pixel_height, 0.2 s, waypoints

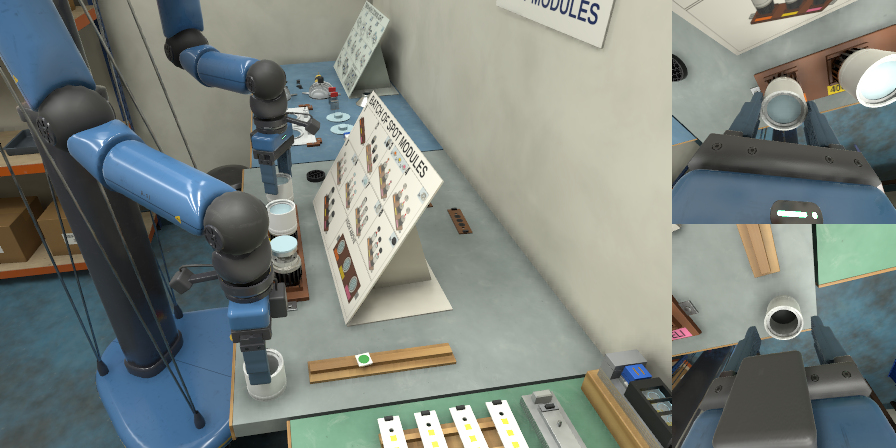R -129 531 470, 0 100 0, 10 0 -100, 74. L -146 502 928, 0 100 0, -36 0 -93, 58. Base. Camera 605, -2 56 83, 100 4 0

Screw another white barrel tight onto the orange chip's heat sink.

R260351074 L278180102500520500515 B500500500
